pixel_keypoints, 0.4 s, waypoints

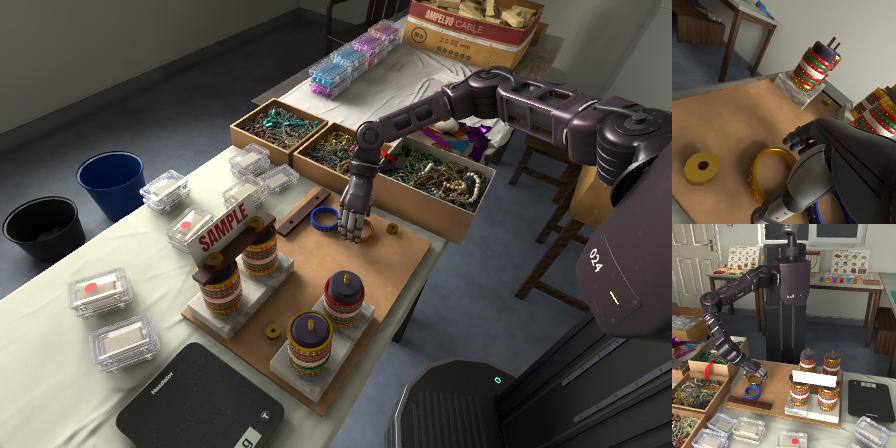R 60 4 899, 5 73 69, -36 65 -67, 78, tips 13 -6 104, 18 85 105, 3 84 106, -11 86 102, -23 84 88. Base. Camera 693, 8 -68 -73

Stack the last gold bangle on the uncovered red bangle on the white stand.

R524443505530485501518522508t501509500i500500500m500492500l500501500 B500500500
